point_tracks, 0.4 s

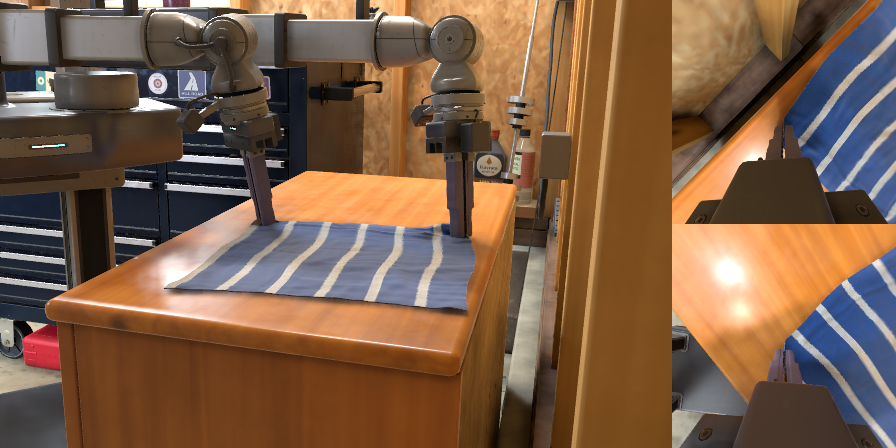R -97 -12 1011, 16 94 32, 55 18 -81, 2. L 163 5 959, 4 100 8, -83 8 -55, 3. Camera 989, 1 -97 -24
0: (247.1, 129.3, 0.973)
1: (260.6, 212.9, 1.020)
2: (268.2, 215.6, 1.002)
10: (457.8, 134.5, 0.949)
11: (453.6, 227.6, 0.953)
12: (466.3, 226.2, 0.965)

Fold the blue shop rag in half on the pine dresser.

0: (233.7, 124.7, 0.987)
1: (261.3, 208.5, 1.014)
2: (267.2, 207.9, 0.997)
10: (483.4, 131.9, 0.954)
11: (457.5, 220.6, 0.946)
12: (470.3, 223.8, 0.961)
